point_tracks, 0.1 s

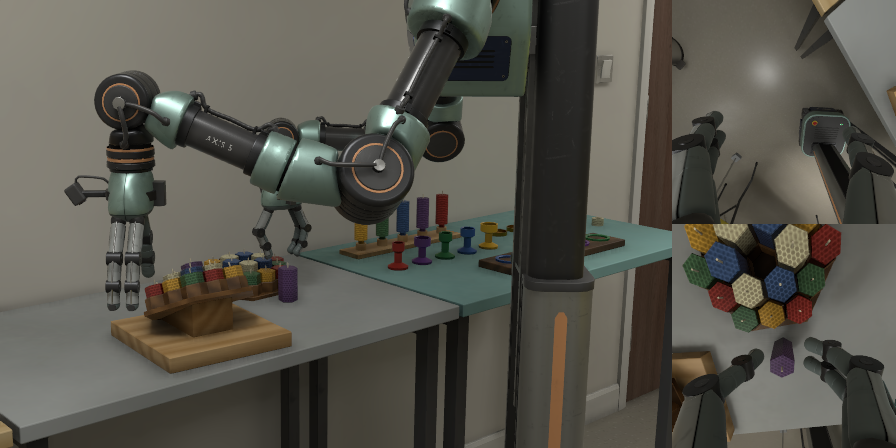R -112 52 2090, -1 98 22, 82 -12 56, 44, tips 0 -31 145, 12 30 146, -12 29 146. L -258 75 1309, 0 98 22, 3 -22 98, 126, tips 0 75 145, 12 -74 147, -12 -74 147. Base. Camera 608, 1 -98 -22
0: (280.5, 191.2, 2.064)
1: (267.2, 250.5, 2.072)
2: (293.5, 246.5, 2.108)
3: (0.000, -0.031, 0.145)
4: (0.012, 0.030, 0.146)
5: (-0.012, 0.029, 0.146)
10: (131.1, 189.4, 1.283)
11: (146.8, 266.2, 1.380)
12: (121.8, 297.4, 1.238)
13: (0.000, 0.075, 0.145)
14: (0.012, -0.074, 0.147)
15: (-0.012, -0.074, 0.147)
base: (0.000, 0.000, 0.000)

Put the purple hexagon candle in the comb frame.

0: (286.0, 194.0, 2.040)
1: (272.6, 254.0, 2.049)
2: (299.4, 249.9, 2.084)
3: (0.000, -0.030, 0.146)
10: (131.0, 189.4, 1.283)
11: (146.7, 266.2, 1.380)
12: (121.7, 297.4, 1.238)
